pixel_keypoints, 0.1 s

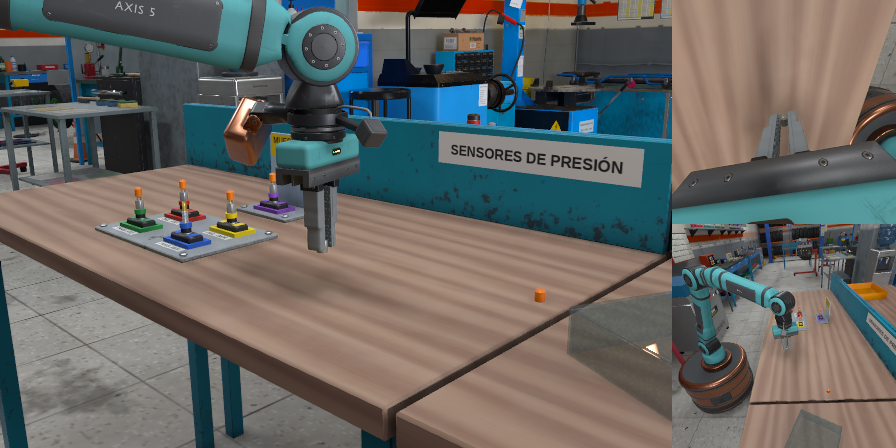R -17 17 833, 3 97 24, -53 22 -82, 12. Camera 296, -2 -97 -25

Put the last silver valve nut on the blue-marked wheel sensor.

R445354554452491548445498559
